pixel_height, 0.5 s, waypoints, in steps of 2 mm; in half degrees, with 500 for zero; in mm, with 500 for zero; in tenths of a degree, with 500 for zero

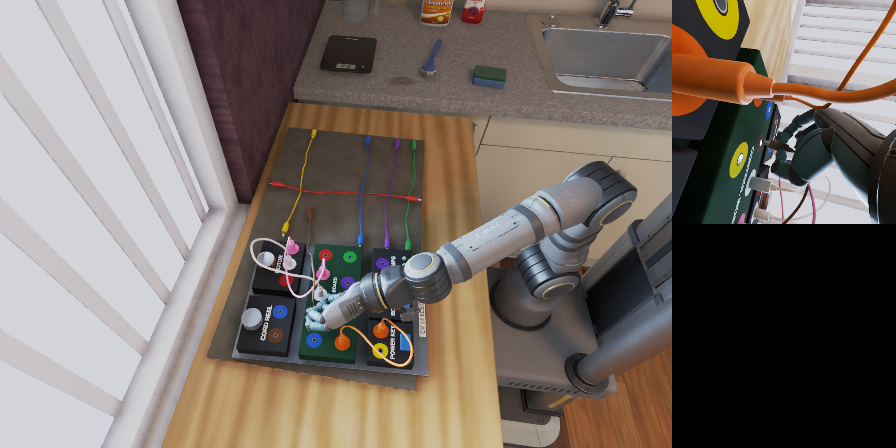R -45 654 313, -63 63 45, -67 -16 -72, 1, tips 12 29 90, 17 47 91, 6 38 53. Base. Camera 1623, 0 79 61, 100 1 0

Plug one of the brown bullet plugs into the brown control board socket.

R309308482507500501499t503512494i501489494m500500500
